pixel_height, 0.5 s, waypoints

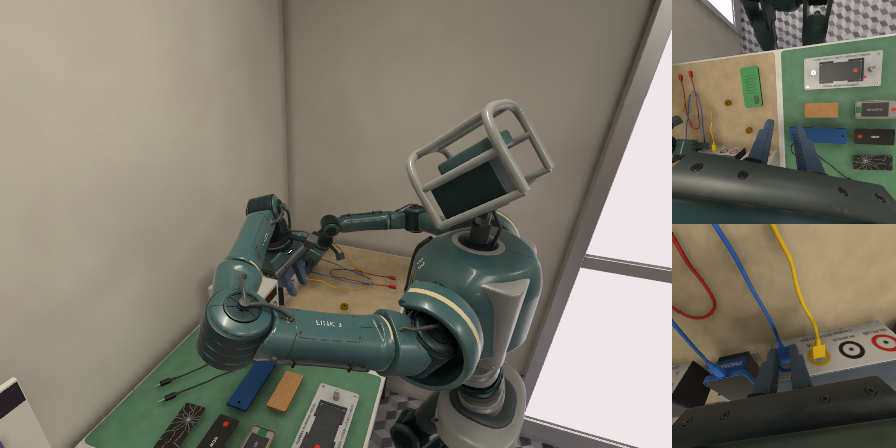R -78 717 1115, -35 93 12, -32 0 -95, 16. L -77 487 688, 28 95 12, -54 26 -80, 28. Base. Camera 775, 1 43 90, 100 -3 0

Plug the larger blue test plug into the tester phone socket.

R306268058500500502484 L296284288500500500500 B500500500
